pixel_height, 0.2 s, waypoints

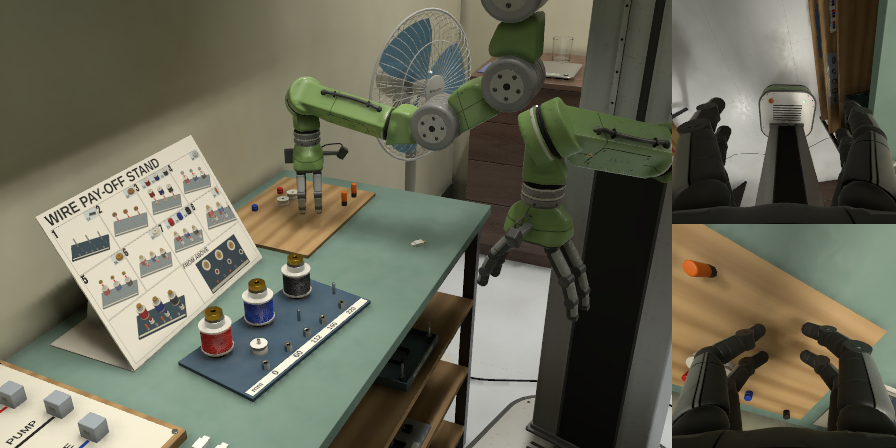R -78 691 1491, 1 100 -1, 3 -1 -100, 39, tips 18 -28 147, 18 28 147, -18 27 147, -18 -28 147. L 282 577 914, 0 100 0, -74 0 67, 126, tips 18 74 147, 18 -74 147, -18 -74 147, -18 74 147. Base. Camera 748, -1 45 89, 100 3 0

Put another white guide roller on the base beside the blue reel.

R305193055502491500499t500499500i500500500m500500500r500499500 L531288171500500500500
